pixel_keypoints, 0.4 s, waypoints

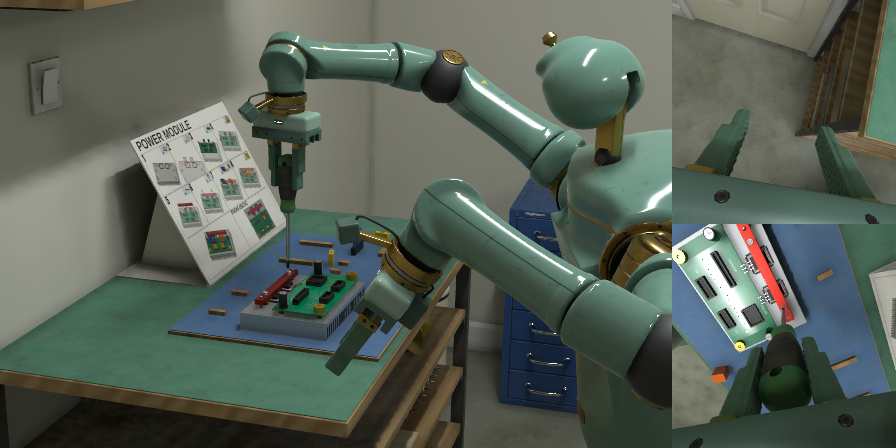R -84 -74 1916, 0 95 31, -85 -16 49, 33. L 11 150 1318, -55 76 36, 24 -27 93, 60. Camera 702, 1 -96 -29

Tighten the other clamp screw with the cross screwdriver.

R453333502463435511441437492 L565576500
